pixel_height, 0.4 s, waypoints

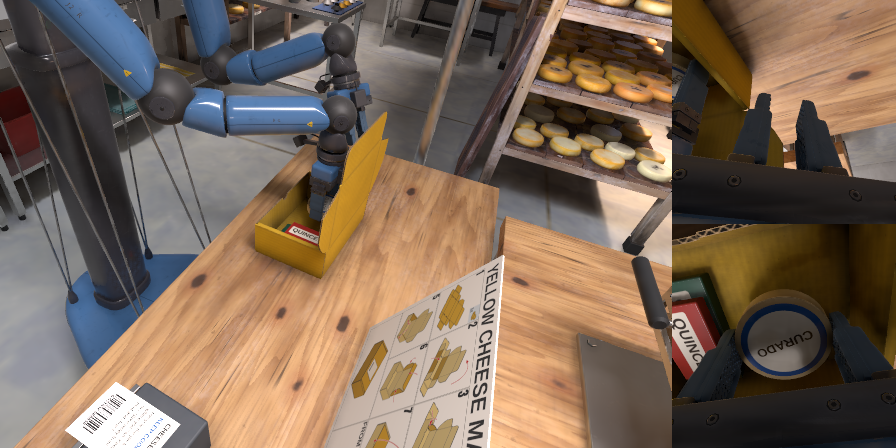R 49 583 775, -1 100 0, 43 1 91, 79. L 115 483 925, 33 91 -27, 79 -11 60, 26. Base. Camera 643, 8 63 77, 99 -13 0

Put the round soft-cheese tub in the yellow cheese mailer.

R322217019500500499515 L356137160 B500500500
